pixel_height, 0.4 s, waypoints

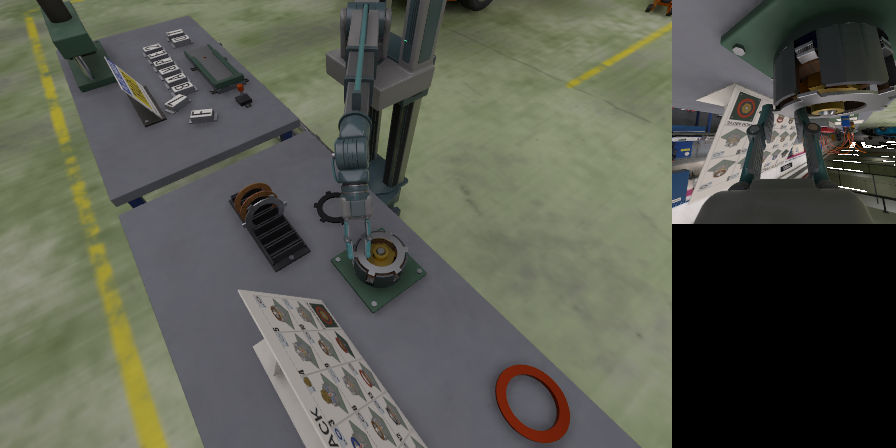R 42 644 386, 6 72 -69, 100 0 9, 27. Base. Camera 735, -2 81 59, 100 2 0

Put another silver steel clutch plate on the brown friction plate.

R358251090500499501473 B500500500
